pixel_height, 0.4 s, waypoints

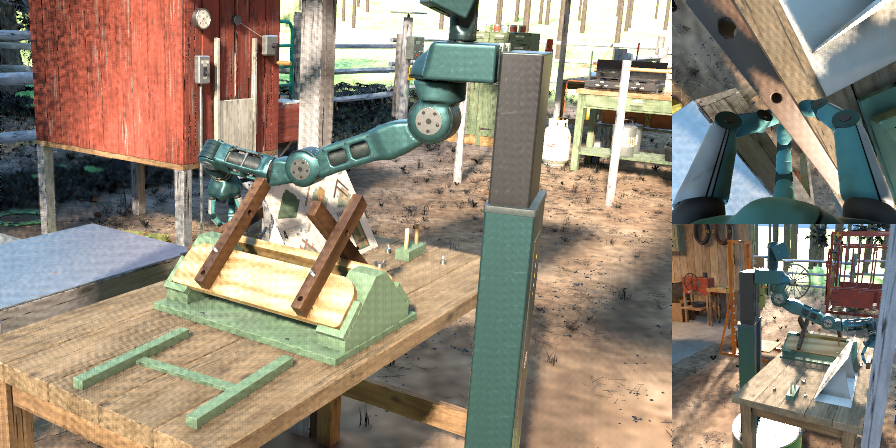R -272 551 2126, 12 98 17, -6 18 -98, 19, tips 0 -12 149, 25 14 154, -11 6 149. Base. Camera 641, 1 25 97, 100 -4 0

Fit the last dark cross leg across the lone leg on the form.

R230188191500500500486t500508496i471483485m513492491 B500500500
